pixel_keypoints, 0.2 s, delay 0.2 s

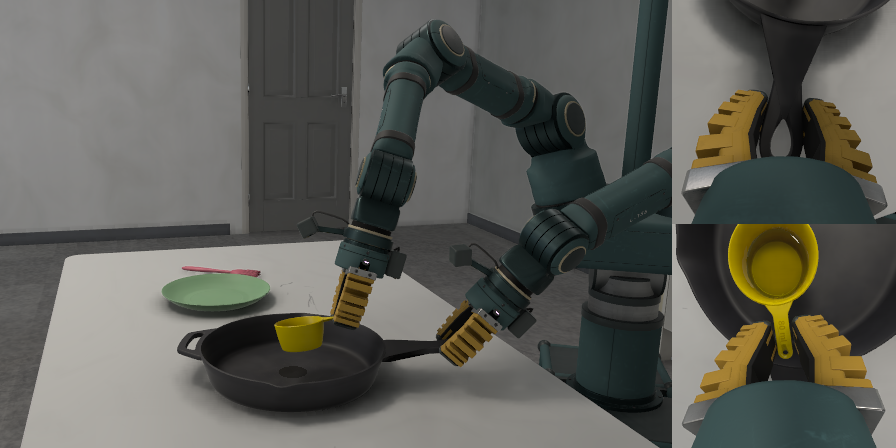R 13 126 961, -29 96 0, -11 -3 99, 15. L 159 167 961, -66 73 19, 5 -21 98, 31. Camera 413, 2 -98 -21

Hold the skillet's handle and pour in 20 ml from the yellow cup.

R517499528507622504506626499 L675587500611672495616688505
